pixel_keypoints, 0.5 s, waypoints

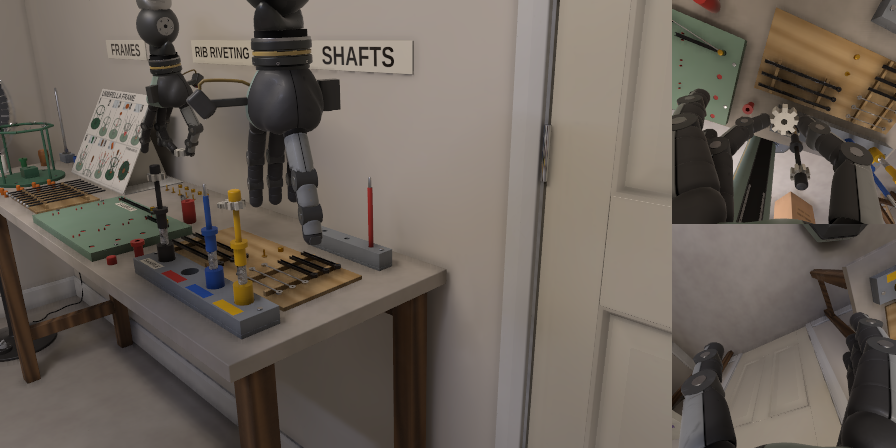R -48 -17 662, 4 95 32, -33 -29 90, 126, tips 0 -75 145, 23 74 147, 0 74 147, -23 74 147. L -310 -154 1240, 8 91 40, 85 14 -51, 26, tips 0 23 145, 23 -80 144, 0 -21 146, -23 -81 144. Base. Camera 465, -4 -95 -32

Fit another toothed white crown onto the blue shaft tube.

R448305500 L335283397354384402341382398t500488496i500503501m500518493r500502501 B500500500
